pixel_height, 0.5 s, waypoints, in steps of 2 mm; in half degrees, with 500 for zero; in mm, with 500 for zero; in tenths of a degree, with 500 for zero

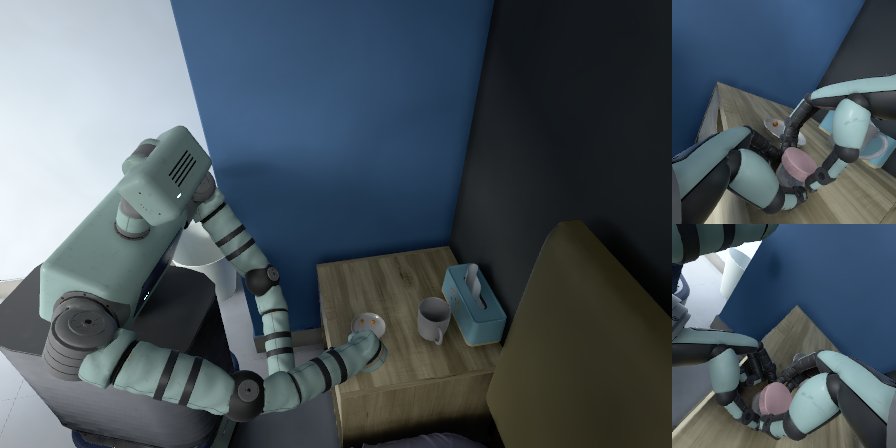R 19 1030 654, 0 100 0, -9 0 100, 35, tips 13 15 105, 20 62 106, 5 62 105. L 15 1052 652, 96 29 -1, -1 0 -100, 18, tips 13 -19 104, 13 -62 105, 5 -38 53. Base. Camera 1546, -2 65 76, 100 3 0

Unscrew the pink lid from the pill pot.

R354355260500498500485t500512498i499495498m500495498 L353362247500500500485t499492498i501510498m501500500 B500500500
